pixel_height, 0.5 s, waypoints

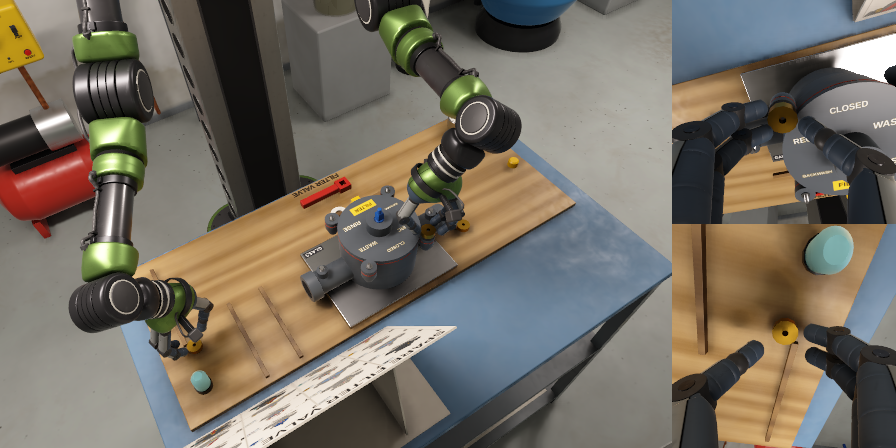R -306 842 400, 0 100 0, -66 0 -75, 35, tips 0 -26 145, 12 25 147, -12 26 147. L 133 743 560, 0 100 -1, -98 0 -20, 24, tips 0 21 145, 12 -23 147, -12 -17 146. Base. Camera 903, -4 79 61, 100 5 0

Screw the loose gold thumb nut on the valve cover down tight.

R188335061500500500501t500500500i500500500m500500500 L428217185500500500510t500504501i500498500m500492500 B500500500
